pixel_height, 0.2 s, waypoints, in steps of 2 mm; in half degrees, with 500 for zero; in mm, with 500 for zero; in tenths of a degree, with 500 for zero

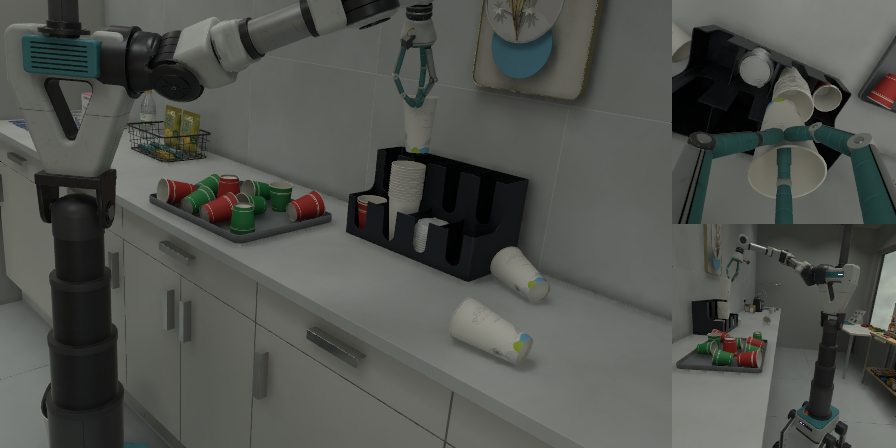R 210 196 1588, 11 96 24, -60 -13 79, 0, tips 0 -6 198, 6 3 198, -6 3 199. Base. Camera 1486, 2 31 95, 100 -8 0

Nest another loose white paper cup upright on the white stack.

R409120621504504502499t500502499i497500500m504498498 B500499500
